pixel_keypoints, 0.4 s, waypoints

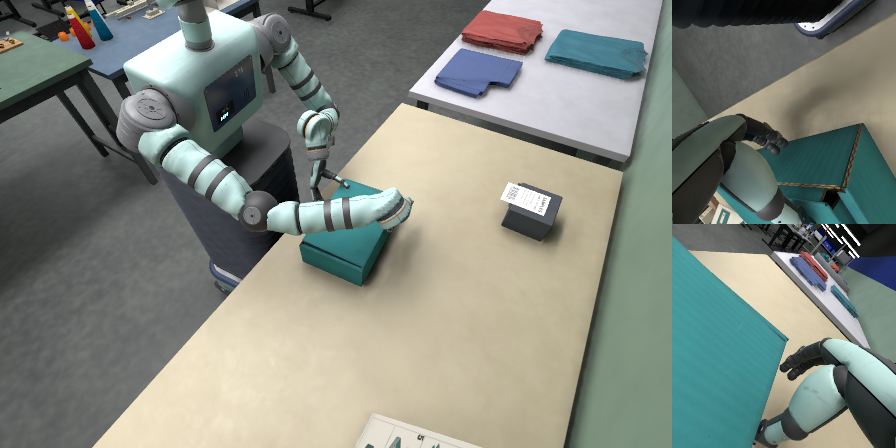R 165 -12 927, 4 54 84, 57 -70 43, 63, tips 13 2 105, 18 77 105, 4 77 105. L -1 -79 992, 71 70 9, 69 -66 -29, 73, tips 5 6 103, 18 -79 106, 3 -79 105. Base. Camera 1579, -4 -61 -79

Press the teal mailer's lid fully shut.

R568448489553508488570473493t500498500i500502500m500503500 L469410492509440496489469491t517486502i500500500 B500500500
